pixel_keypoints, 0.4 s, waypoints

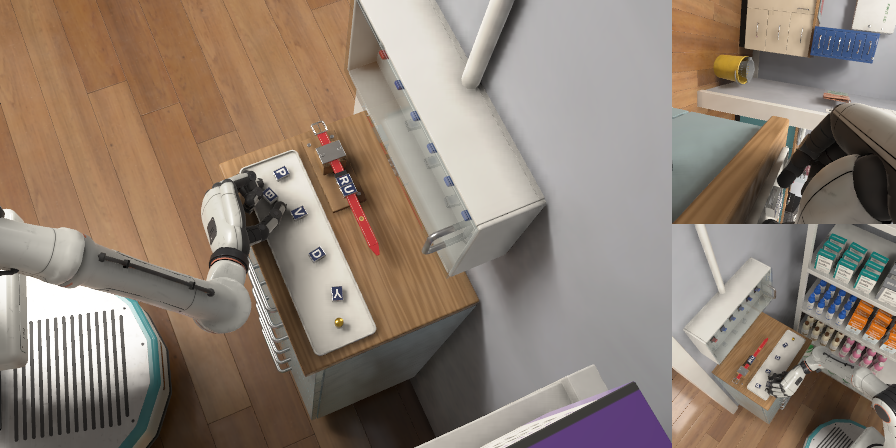R -131 -50 1441, 59 -38 71, -68 -71 19, 22, tips 20 36 176, 21 98 178, 9 62 106, -14 57 94, -30 56 85. Base. Camera 1361, 4 -34 -94

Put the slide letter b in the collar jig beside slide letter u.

R385495500436469501423449500t501505500i500494500m499500500r500500499l500500500 B500500500
